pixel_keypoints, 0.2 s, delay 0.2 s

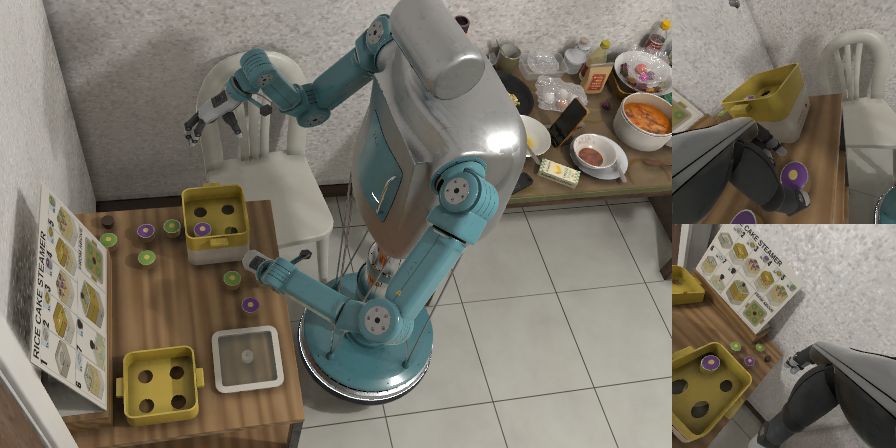R -295 -213 1737, -12 57 81, -95 17 -25, 96, tips 15 -12 123, 21 106 124, 4 106 125. L -185 122 1816, 8 36 93, 82 51 -26, 38, tips 15 -10 125, 15 -83 125, 6 -43 74. Base. Camera 1624, 12 -57 -81

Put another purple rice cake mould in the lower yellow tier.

R378317500 L419556513434585513419570511t500495500i500508500m500500499
